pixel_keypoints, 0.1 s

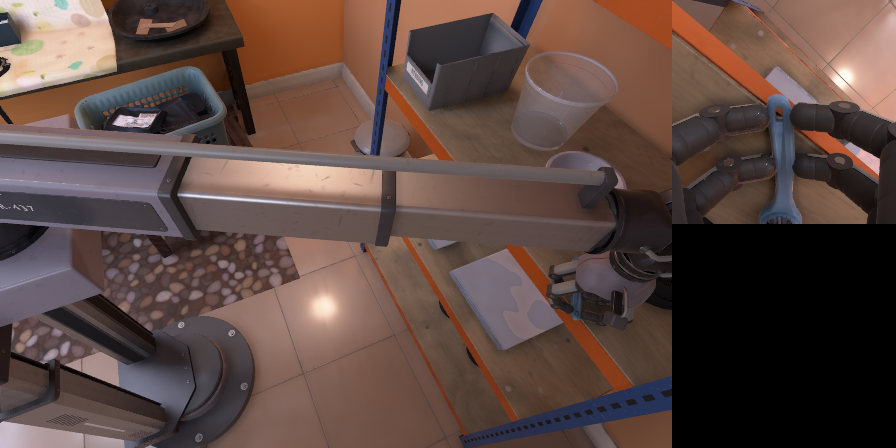R 404 137 635, 0 55 84, -91 -34 22, 11, tips 18 -15 130, 18 11 130, -18 13 130, -18 -13 130. Camera 601, 0 -55 -83

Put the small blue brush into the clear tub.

R778572500741621502728615498t500504499i500494497m500493497r500507497
